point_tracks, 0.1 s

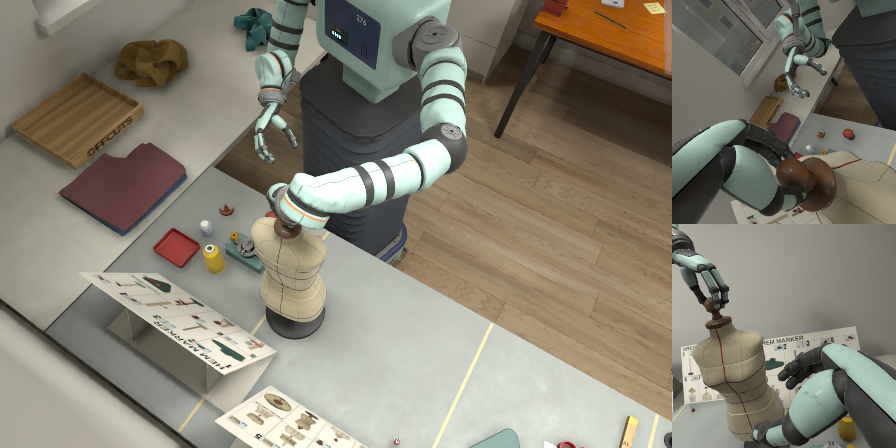R -124 -168 1118, 52 84 15, -75 54 -37, 50, tips 13 8 105, 17 71 105, 3 70 105. L -96 -15 926, -4 53 85, 60 69 -40, 23, tips 12 -21 104, 20 -58 105, 5 -56 104. Base. Camera 1263, 3 -53 -85
0: (253.4, 105.4, 1.099)
1: (293.6, 143.4, 1.131)
2: (269.7, 157.9, 1.105)
3: (0.013, 0.008, 0.105)
4: (0.017, 0.071, 0.105)
5: (0.003, 0.070, 0.105)
10: (281.9, 177.4, 0.824)
11: (291.4, 223.2, 0.917)
12: (278.8, 207.9, 0.934)
13: (0.012, -0.021, 0.104)
14: (0.020, -0.058, 0.105)
15: (0.005, -0.056, 0.104)
base: (0.000, 0.000, 0.000)

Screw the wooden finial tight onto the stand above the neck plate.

0: (253.8, 105.2, 1.099)
1: (294.0, 143.2, 1.131)
2: (270.0, 157.8, 1.105)
4: (0.018, 0.070, 0.105)
10: (282.1, 177.6, 0.825)
11: (294.3, 222.0, 0.919)
12: (277.4, 209.1, 0.934)
13: (0.012, -0.020, 0.104)
14: (0.020, -0.060, 0.105)
15: (0.004, -0.057, 0.104)
